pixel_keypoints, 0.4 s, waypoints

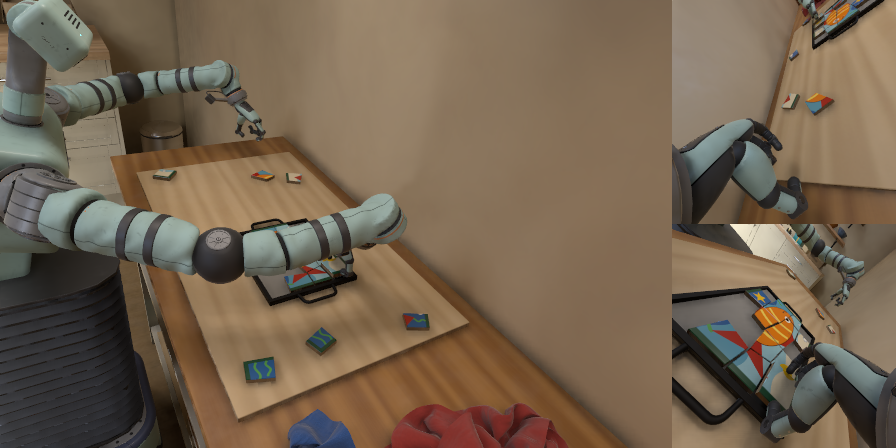R 0 93 951, -12 84 52, -52 -50 69, 28, tips 13 12 91, 13 67 91, 5 38 53. L -268 -264 1380, -10 84 53, -92 -28 26, 27, tips 13 -12 91, 13 -66 92, 6 -37 62. Base. Camera 627, 10 -84 -54

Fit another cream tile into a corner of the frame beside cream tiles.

R506496504503572510494559498t500507499i501493498m500500500 L414316500407369501421375499t499500500i500500500m500500500 B500501500
